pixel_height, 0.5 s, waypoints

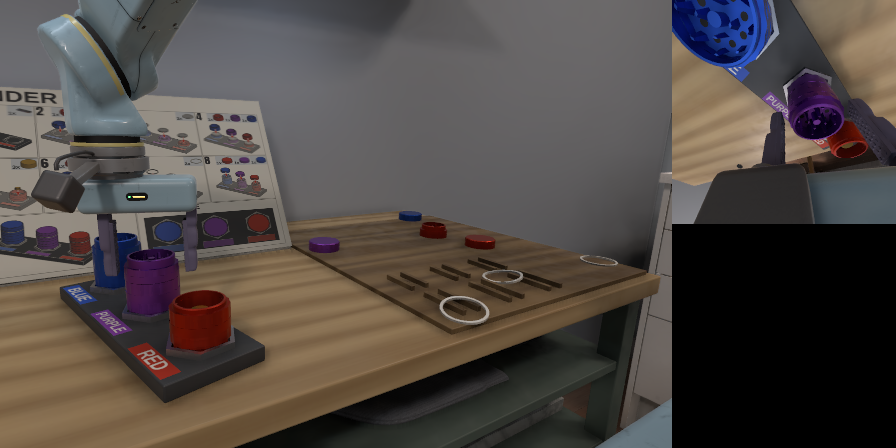R -216 137 422, 0 100 0, 96 0 27, 63. Base. Camera 206, 1 21 98, 100 -2 0

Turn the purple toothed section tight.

R130268070499376501500 B500500500
